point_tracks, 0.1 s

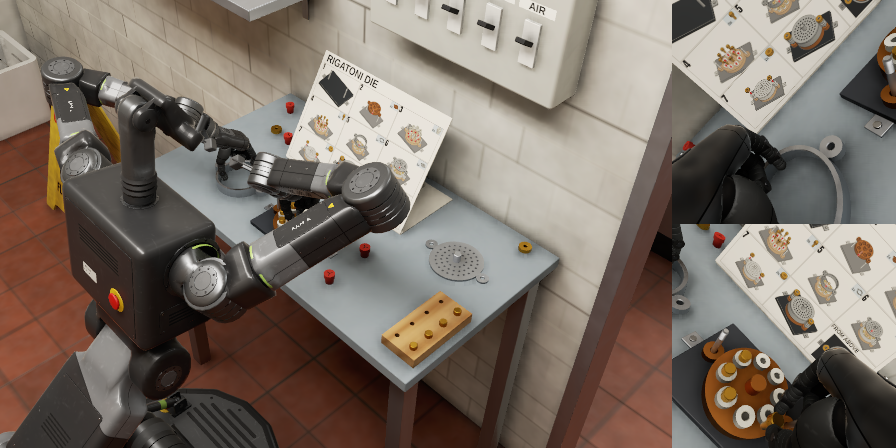R -89 -19 1744, 0 75 66, 56 -55 62, 4, tips 15 31 124, 16 56 126, 7 45 63, -10 43 56, -22 42 51. L -246 -134 1940, 3 73 68, -88 34 -33, 40, tips 15 -9 125, 16 -84 126, 7 -44 74, -10 -40 66, -21 -39 59. Base. Camera 1245, 0 -74 -67
0: (293.7, 172.8, 1.664)
1: (292.5, 217.5, 1.736)
2: (298.9, 211.8, 1.751)
3: (0.015, 0.031, 0.124)
4: (0.016, 0.056, 0.126)
5: (0.007, 0.045, 0.063)
6: (-0.010, 0.043, 0.056)
7: (-0.022, 0.042, 0.051)
10: (232.1, 131.1, 1.859)
11: (226.8, 173.6, 1.930)
12: (248.5, 166.2, 1.950)
13: (0.015, -0.009, 0.125)
14: (0.016, -0.084, 0.126)
15: (0.007, -0.044, 0.074)
16: (-0.010, -0.040, 0.066)
17: (-0.021, -0.039, 0.059)
base: (0.000, 0.000, 0.000)

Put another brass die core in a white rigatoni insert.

0: (288.6, 171.8, 1.678)
1: (288.1, 215.5, 1.752)
2: (293.3, 210.8, 1.765)
3: (0.017, 0.048, 0.119)
4: (0.019, 0.040, 0.119)
6: (-0.011, 0.043, 0.056)
10: (232.1, 131.1, 1.859)
11: (226.7, 173.7, 1.930)
12: (248.6, 166.2, 1.950)
17: (-0.021, -0.040, 0.059)
